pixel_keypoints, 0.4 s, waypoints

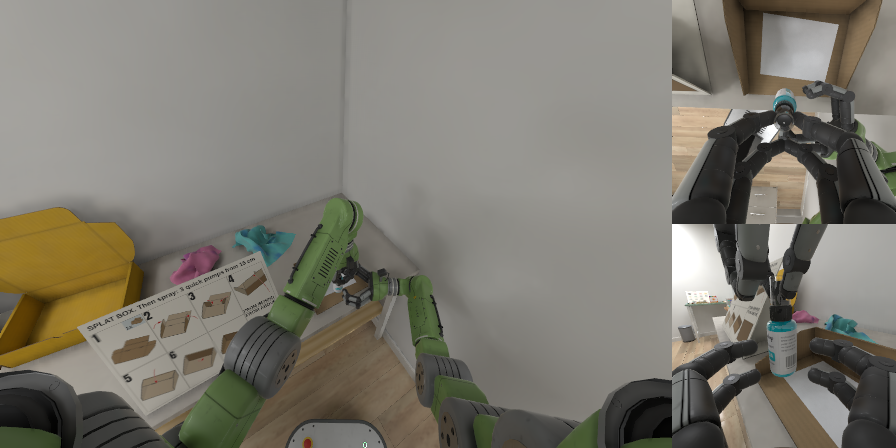R 23 205 759, -100 -3 4, 5 -70 71, 52, tips 19 -34 134, 18 34 134, -18 34 134, -18 -34 134. L 16 162 694, 0 72 70, 85 -36 37, 13, tips 18 15 145, 18 -15 146, -18 -3 145, -18 6 145. Base. Camera 782, 0 -72 -70

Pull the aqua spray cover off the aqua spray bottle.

R535591500499600507500577495t500506497i500493497m500492497r500508497 L505540500507574496501579503t500469481i501546466m500542464r500457464 B500500500
